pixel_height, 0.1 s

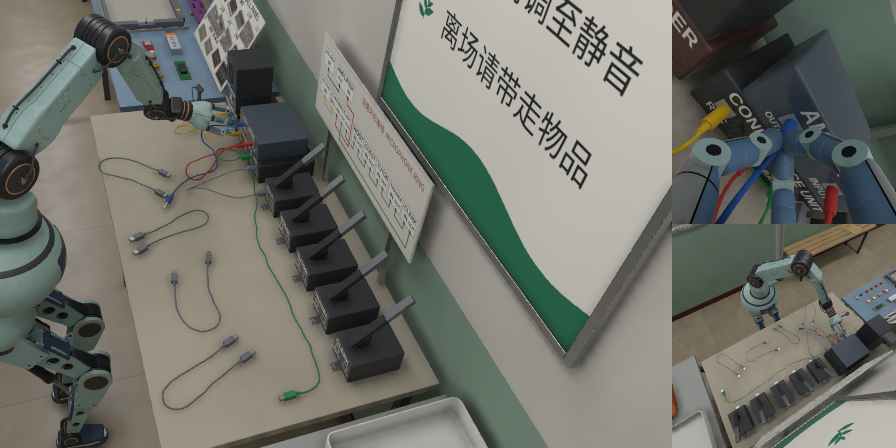R -160 1250 1729, 85 40 33, 50 -45 -74, 2, tips 0 -10 146, 6 3 145, -10 5 147. Base. Camera 1358, 9 69 72, 99 -13 0

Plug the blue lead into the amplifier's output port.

R234122109500500500499t500513493i485492490m521489487 B500500500
